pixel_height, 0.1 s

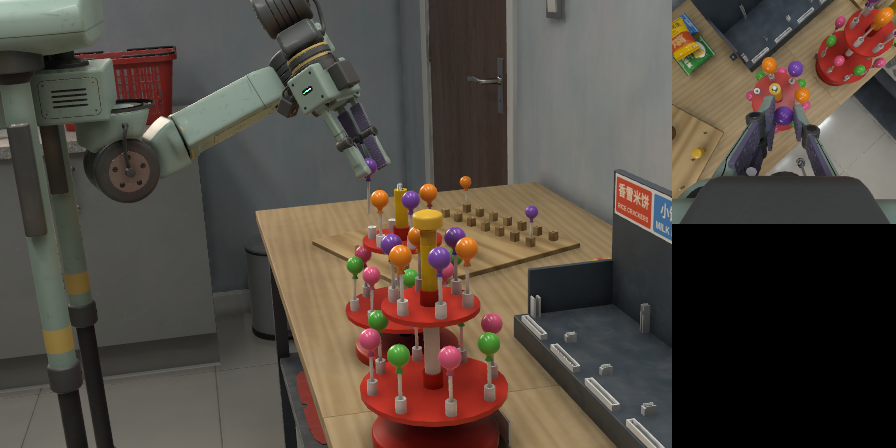R 25 263 1200, 42 87 -26, -54 0 -84, 22. Base. Camera 544, -2 28 96, 100 6 0

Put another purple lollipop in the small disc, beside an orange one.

R365163278500499500495 B500500500
